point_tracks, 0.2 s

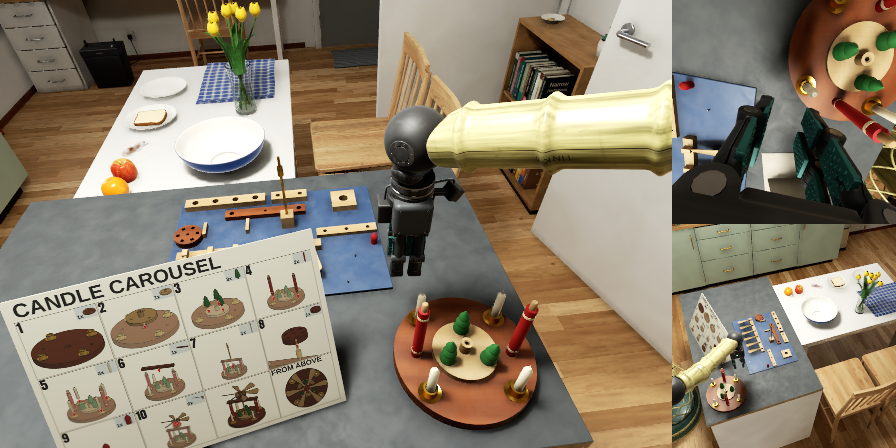R 115 56 714, 4 73 69, 0 69 -73, 34. Base. Camera 698, -4 -73 -69
0: (408.9, 202.2, 0.632)
1: (401.1, 244.4, 0.734)
2: (404.9, 268.2, 0.694)
base: (0.000, 0.000, 0.000)

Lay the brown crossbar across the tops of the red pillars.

0: (385.2, 177.6, 0.641)
1: (380.6, 222.7, 0.743)
2: (383.5, 244.9, 0.703)
